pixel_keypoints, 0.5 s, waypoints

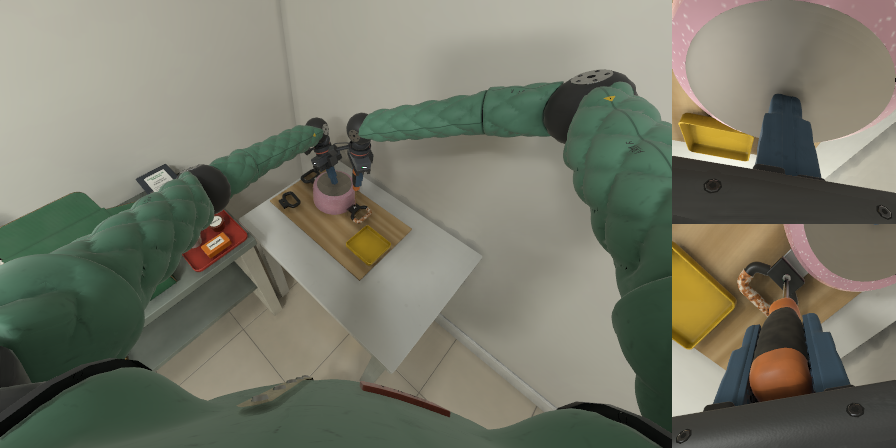R 75 -157 985, 0 59 81, -25 -78 57, 29. L -7 -172 1108, 30 78 55, 71 -57 42, 0. Base. Head 5 53. Camera 1661, 0 -59 -81

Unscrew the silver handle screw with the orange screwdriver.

R522395507521438515519431498 L488396505499434505496438505 B500500500 E500500
